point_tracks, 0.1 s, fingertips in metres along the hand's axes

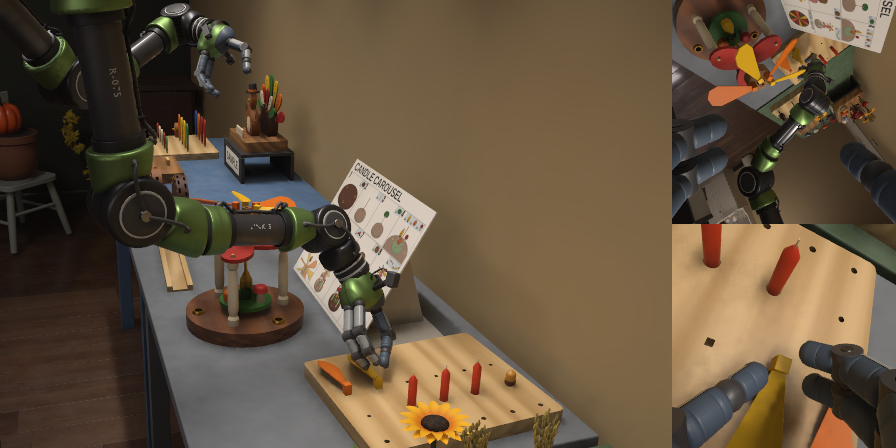R 67 223 1273, 20 91 -37, -65 -16 -74, 20, tips 0 -19 145, 12 18 146, -12 18 147. L -230 -313 1648, 33 82 -47, 85 -47 -23, 70, tips 0 44 145, 12 -43 146, -12 -43 146. Base. Camera 685, 3 -95 -32
0: (360.5, 289.4, 1.317)
1: (382.6, 357.6, 1.288)
2: (368.2, 356.9, 1.258)
3 thumb: (0.000, -0.019, 0.145)
4 index: (0.012, 0.018, 0.146)
5 middle: (-0.012, 0.018, 0.147)
10: (214.3, 38.4, 1.705)
11: (245.5, 67.0, 1.638)
12: (211.2, 88.4, 1.659)
13 thumb: (0.000, 0.044, 0.145)
14 index: (0.012, -0.043, 0.146)
15 middle: (-0.012, -0.043, 0.146)
base: (0.000, 0.000, 0.000)

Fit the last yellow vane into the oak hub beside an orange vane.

0: (360.5, 291.5, 1.317)
1: (382.8, 359.8, 1.287)
2: (368.3, 359.0, 1.258)
3 thumb: (0.000, -0.018, 0.145)
10: (214.3, 38.5, 1.705)
11: (245.6, 67.0, 1.638)
12: (211.3, 88.5, 1.659)
13 thumb: (0.000, 0.045, 0.145)
